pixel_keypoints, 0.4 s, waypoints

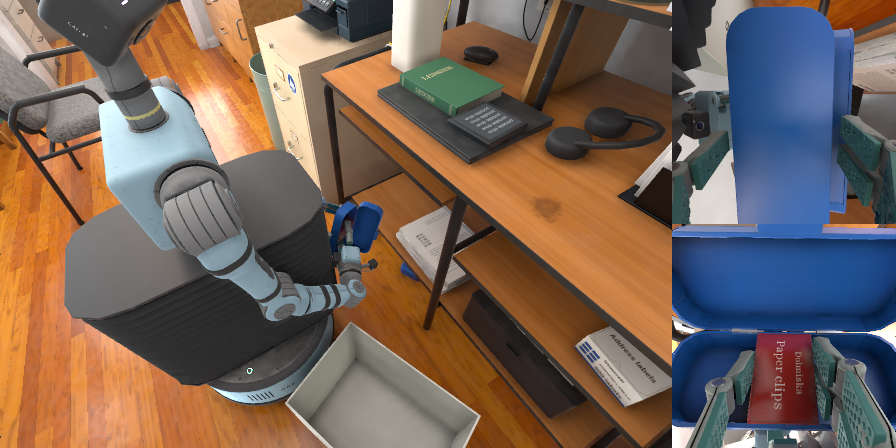R 33 26 1067, -5 -70 71, -16 71 69, 49. L 8 9 1079, 76 61 -24, 59 -49 64, 94. Camera 1247, -10 -64 -76

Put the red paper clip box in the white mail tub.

R512554500511501503507520497 L474470500509493493493513507
